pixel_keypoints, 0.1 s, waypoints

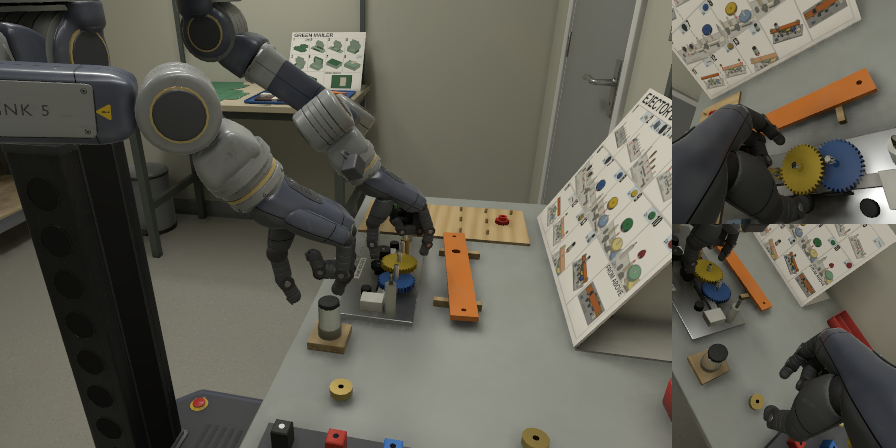R -22 69 544, 2 91 42, 96 -14 25, 20, tips 15 22 124, 15 72 125, 6 43 74, -10 40 66, -21 39 59. L 101 40 793, 2 91 42, -99 6 -9, 42, tips 15 -8 124, 15 -86 126, 6 -44 74, -10 -40 64, -21 -38 58. Base. Camera 426, -2 -91 -42

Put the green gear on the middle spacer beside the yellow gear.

R475437503460598500499588502t500499500i500500500m500500500r500500500l500500499 L564403544541509541581506541t500501500i500499500m500500499r500500501l500499501 B500501500
